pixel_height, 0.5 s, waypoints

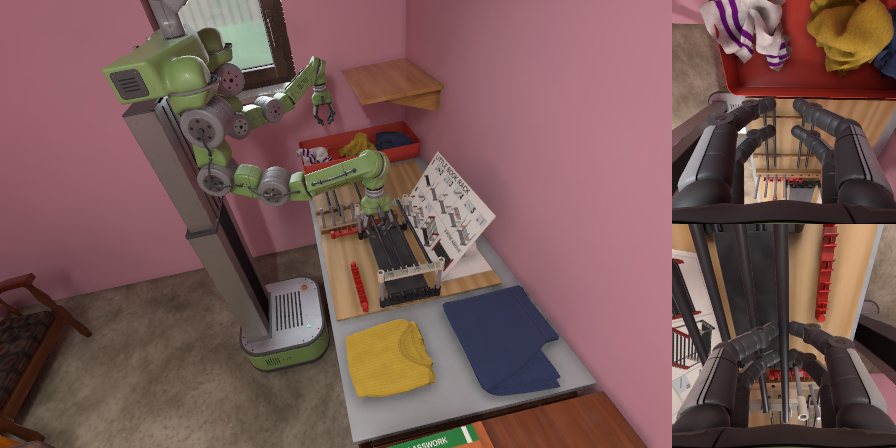R 43 748 805, 0 100 -4, -99 0 -17, 6, tips 18 -11 146, 18 11 146, -18 11 146, -18 -11 146. L -140 659 1539, 0 100 0, 99 0 17, 18, tips 18 17 147, 18 -17 146, -18 -17 146, -18 17 146. Base. Camera 952, -9 66 75, 99 13 0

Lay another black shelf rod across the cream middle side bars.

R376232189498500499494t500513494i500479491m500480491r500518491 L324120293500500500501t500499500i500500500m500501500r500500500
